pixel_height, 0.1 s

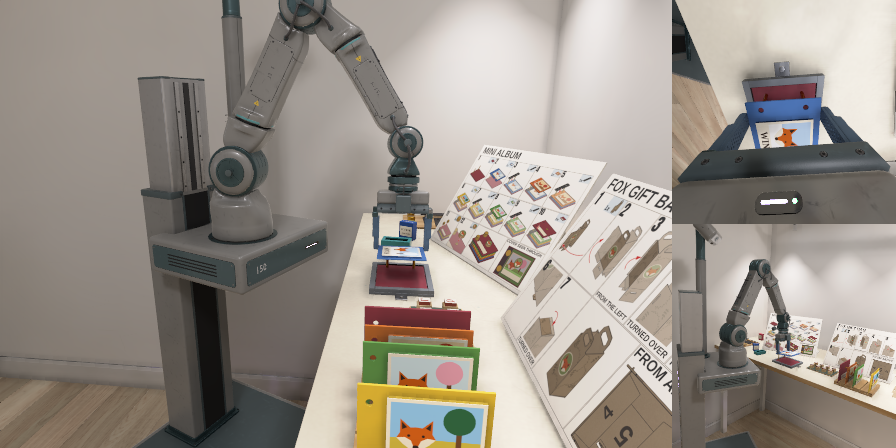R 144 299 948, -2 99 -11, 99 1 -11, 99. Base. Camera 370, 0 26 97, 100 0 0

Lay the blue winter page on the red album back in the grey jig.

R400245068500500500491 B500500500
